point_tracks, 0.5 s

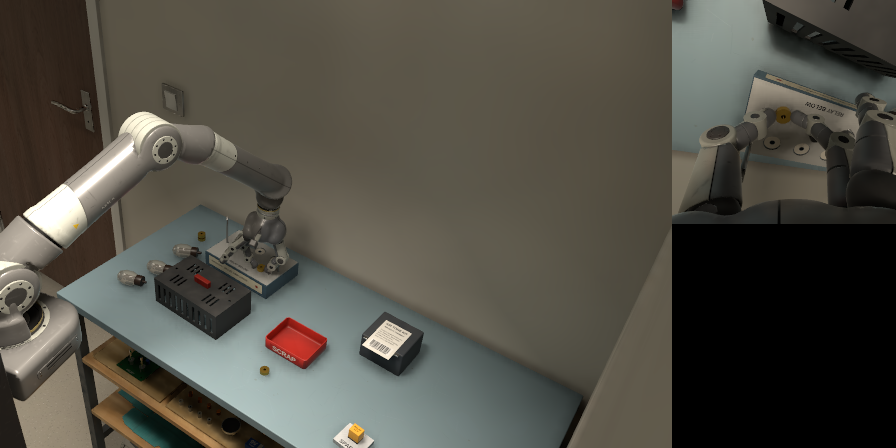R -206 111 1870, -16 79 59, -93 -32 17, 19, tips 0 -23 175, 30 100 174, 0 19 177, -30 97 176. Base. Camera 1272, 9 -81 -58
0: (264.6, 229.0, 1.799)
1: (266.7, 265.4, 1.867)
2: (253.9, 260.8, 1.873)
3: (0.000, -0.023, 0.175)
4: (0.030, 0.100, 0.174)
5: (0.000, 0.019, 0.177)
6: (-0.030, 0.097, 0.176)
base: (0.000, 0.000, 0.000)

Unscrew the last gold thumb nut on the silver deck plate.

0: (262.6, 229.8, 1.795)
1: (262.9, 268.5, 1.855)
2: (257.3, 257.3, 1.886)
3: (0.000, -0.028, 0.176)
4: (0.030, 0.100, 0.175)
5: (0.000, 0.023, 0.177)
6: (-0.030, 0.098, 0.175)
